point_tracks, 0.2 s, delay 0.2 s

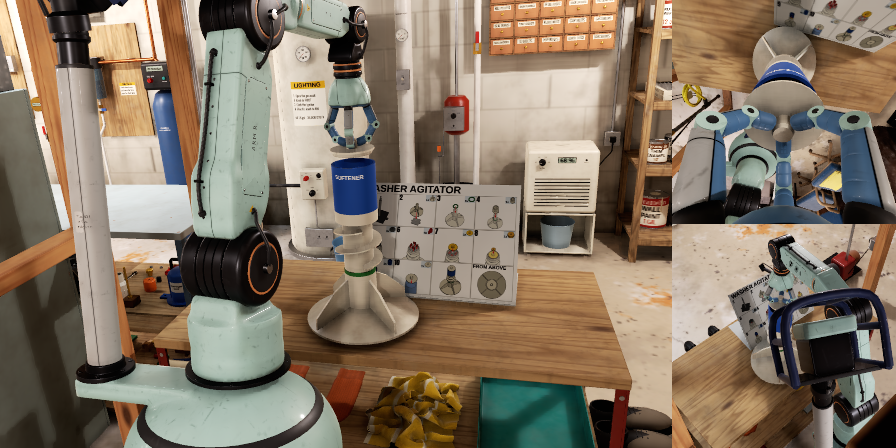R 35 -169 1248, 7 94 33, 81 14 -57, 19, tips 0 -18 132, 14 8 131, -16 8 132. Base. Camera 1409, -7 -94 -33
0: (347.8, 90.1, 1.208)
1: (343.9, 145.4, 1.259)
2: (358.6, 146.5, 1.237)
3: (0.000, -0.018, 0.132)
4: (0.014, 0.008, 0.131)
5: (-0.016, 0.008, 0.132)
base: (0.000, 0.000, 0.000)

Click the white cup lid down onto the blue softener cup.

0: (348.1, 94.8, 1.211)
1: (347.0, 149.9, 1.258)
2: (356.1, 150.7, 1.244)
3: (0.000, -0.013, 0.129)
4: (0.006, 0.004, 0.126)
5: (-0.007, 0.004, 0.127)
